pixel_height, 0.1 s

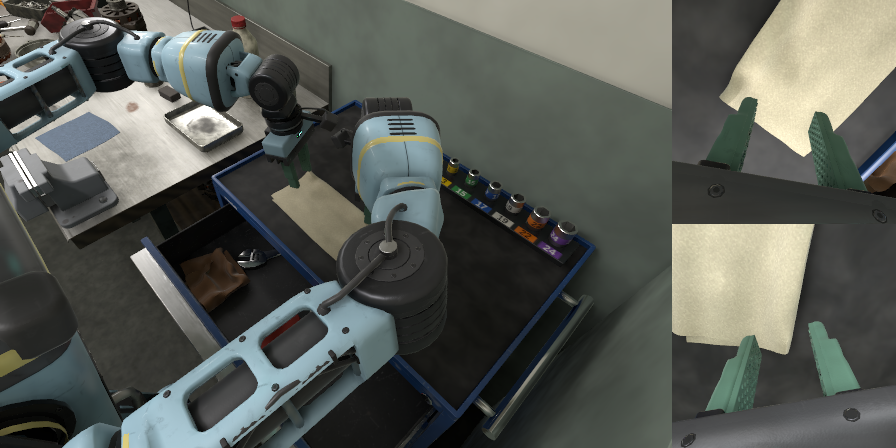R 82 560 490, 1 100 2, 41 -2 91, 40. L -68 561 588, 15 99 -2, -42 4 -91, 43. Base. Camera 761, 1 78 63, 100 -1 0

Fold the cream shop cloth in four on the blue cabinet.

R371206203498485501498 L296176202495487497500 B500500500
